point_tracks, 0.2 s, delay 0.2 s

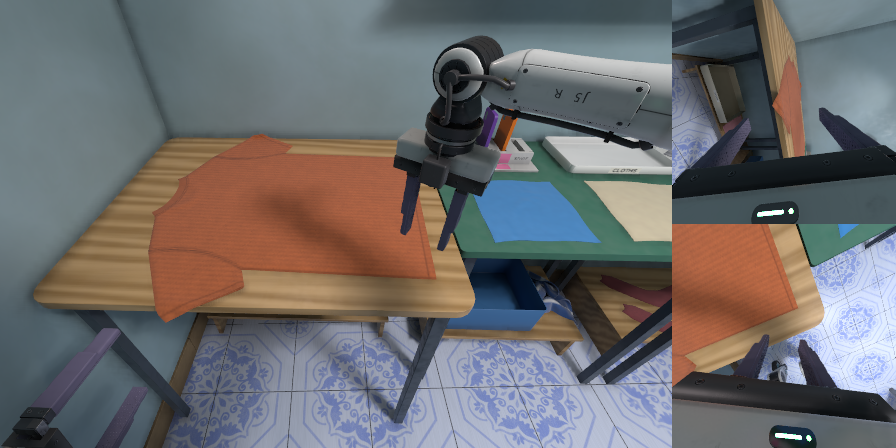R 150 16 533, 0 74 67, 82 38 -42, 55. L -327 222 484, 3 -50 87, 1 -87 -50, 128. Base. Head 2 42. Camera 1332, 0 -74 -67
0: (439.6, 171.9, 0.453)
1: (403.3, 223.9, 0.549)
2: (445.2, 241.4, 0.518)
10: (60.3, 456.5, 0.381)
11: (104.8, 334.1, 0.447)
12: (136.6, 396.0, 0.521)
base: (0.000, 0.000, 0.000)
head: (0.039, 0.735)

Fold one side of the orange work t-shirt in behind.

0: (439.1, 189.3, 0.508)
1: (407.8, 232.4, 0.607)
2: (443.5, 251.5, 0.570)
10: (60.5, 456.3, 0.381)
11: (104.9, 333.9, 0.447)
12: (136.6, 395.8, 0.521)
